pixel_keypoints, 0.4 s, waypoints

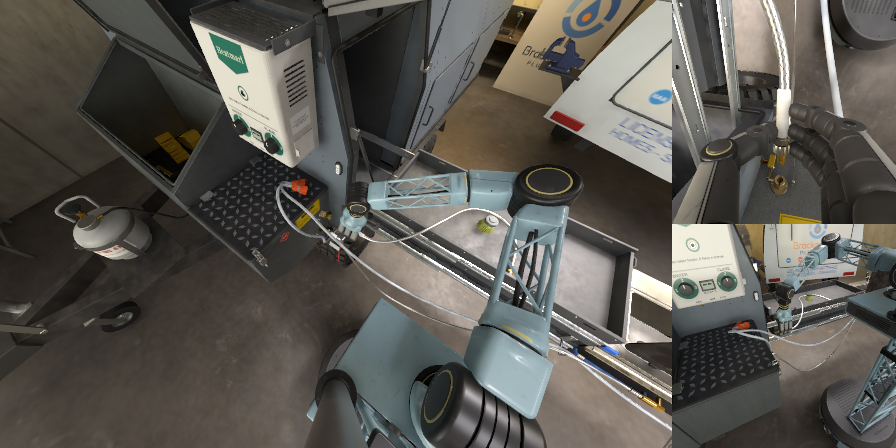R 76 21 1003, -1 39 92, -57 75 -33, 10, tips 0 -19 175, 30 13 177, 0 14 178, -30 17 178. Base. Camera 1852, 0 -51 -86

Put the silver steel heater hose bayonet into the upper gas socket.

R498487553504498544502502552t500536480i500480491m500481491r500478491 B500500500
